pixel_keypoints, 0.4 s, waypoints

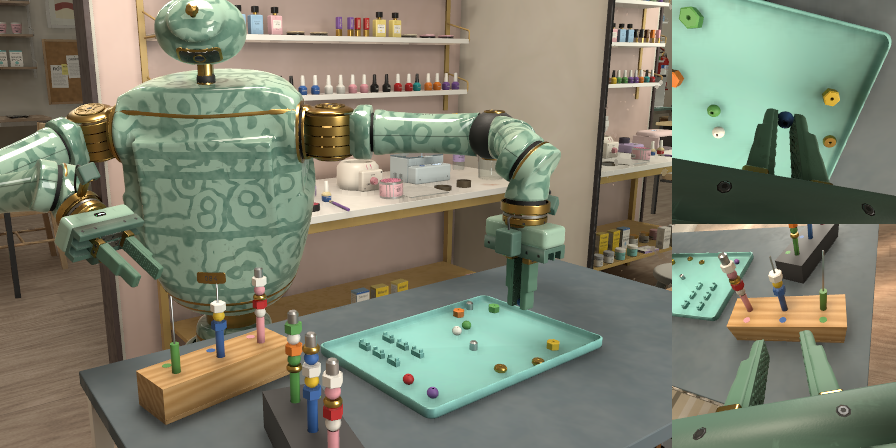R -267 67 893, 74 58 -34, -53 20 -83, 30. L 279 113 975, 2 97 24, 57 19 -80, 13. Base. Camera 410, -1 -97 -23

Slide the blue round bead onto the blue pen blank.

R255496500 L597464440600590447590584437 B500500500
